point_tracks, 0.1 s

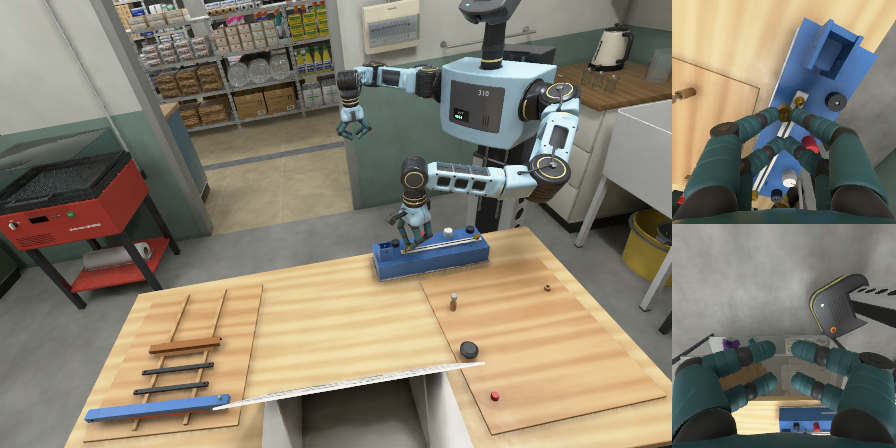R 74 -327 1316, 14 79 59, 99 -17 -1, 13, tips 19 -15 109, 19 14 109, -19 15 109, -19 -15 109. L 226 49 974, 15 79 59, -46 -48 75, 9, tips 18 13 130, 19 -12 131, -19 -5 130, -19 6 130. Base. Camera 770, -14 -79 -60
0: (350.5, 107.9, 1.244)
1: (349.8, 139.4, 1.316)
2: (358.2, 137.9, 1.316)
3: (0.019, -0.015, 0.109)
4: (0.019, 0.014, 0.109)
5: (-0.019, 0.015, 0.109)
6: (-0.019, -0.015, 0.109)
10: (413.5, 205.5, 0.903)
11: (410.6, 237.3, 0.985)
12: (417.1, 242.6, 0.963)
13: (0.018, 0.013, 0.130)
14: (0.019, -0.012, 0.131)
15: (-0.019, -0.005, 0.130)
16: (-0.019, 0.006, 0.130)
base: (0.000, 0.000, 0.000)

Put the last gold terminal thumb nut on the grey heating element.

0: (350.5, 107.9, 1.244)
1: (349.9, 139.3, 1.316)
2: (358.2, 137.9, 1.315)
3: (0.019, -0.014, 0.109)
5: (-0.019, 0.014, 0.108)
6: (-0.019, -0.014, 0.108)
10: (407.7, 204.2, 0.921)
11: (405.6, 236.8, 0.998)
12: (411.4, 239.3, 0.986)
13: (0.018, 0.004, 0.126)
14: (0.019, 0.004, 0.123)
15: (-0.019, 0.008, 0.123)
16: (-0.019, -0.007, 0.123)
